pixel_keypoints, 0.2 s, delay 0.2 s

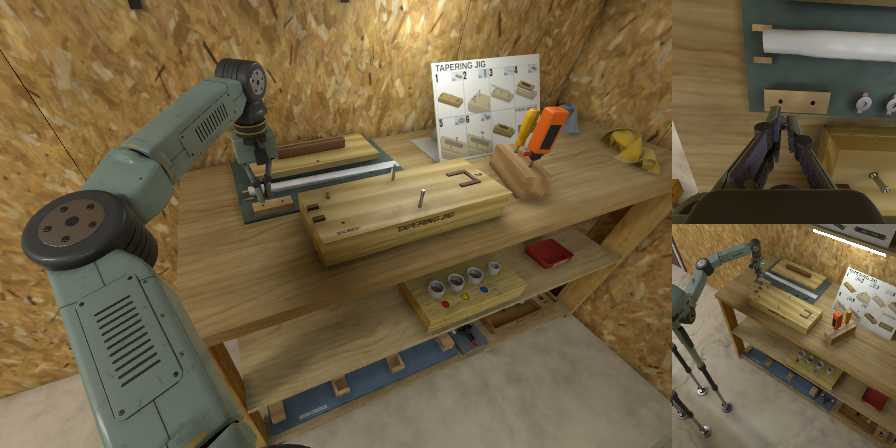R -173 -78 694, 0 75 66, 92 -26 30, 7. Base. Camera 475, 0 -75 -66

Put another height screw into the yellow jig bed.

R445374381447455394456450397
